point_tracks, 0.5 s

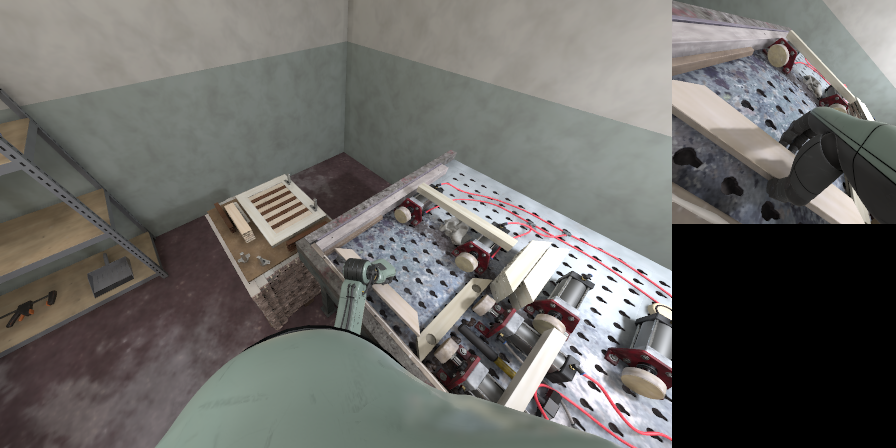R 159 226 876, 5 69 72, 78 -48 40, 48, tips 20 22 149, 31 89 150, 8 89 150, -14 52 67. Base. Head -15 50. Camera 1655, 0 -64 -77
0: (378.2, 263.6, 0.790)
1: (369.3, 286.0, 0.862)
2: (381.6, 275.9, 0.890)
3: (0.020, 0.022, 0.149)
4: (0.031, 0.089, 0.150)
5: (0.008, 0.089, 0.150)
6: (-0.014, 0.052, 0.067)
base: (0.000, 0.000, 0.000)
head: (-0.262, 0.874)

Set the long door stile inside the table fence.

0: (378.0, 265.7, 0.803)
1: (370.1, 286.9, 0.877)
2: (380.0, 278.9, 0.900)
3: (0.020, 0.021, 0.149)
4: (0.031, 0.089, 0.149)
5: (0.008, 0.090, 0.150)
6: (-0.014, 0.051, 0.068)
